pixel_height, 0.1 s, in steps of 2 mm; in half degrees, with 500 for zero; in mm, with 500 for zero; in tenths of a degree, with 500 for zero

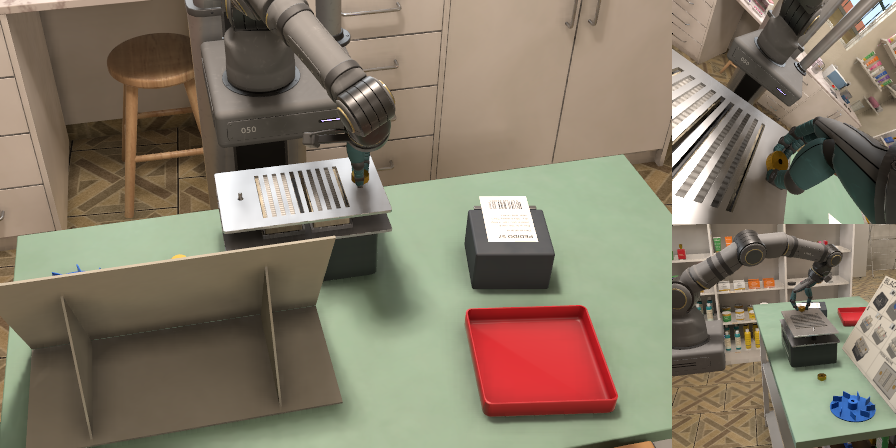R 33 825 1122, 0 100 -1, 9 1 100, 20, tips 12 23 104, 21 55 105, 5 56 105. Base. Camera 1748, 0 64 77, 100 0 0

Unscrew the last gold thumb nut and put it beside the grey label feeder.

R359171463501495500485t502521493i498489497m500489496 B500500500
